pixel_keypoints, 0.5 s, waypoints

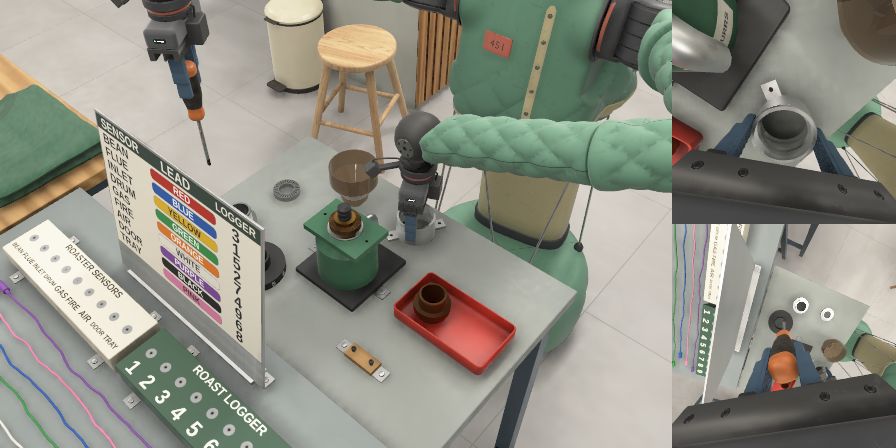R -227 -218 1031, 6 69 72, 17 -72 68, 29. L 157 -9 1314, 5 69 72, 30 -70 65, 76. Camera 989, -5 -69 -72

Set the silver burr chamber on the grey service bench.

R335183500348302501357277498 L580425500584462505572524494
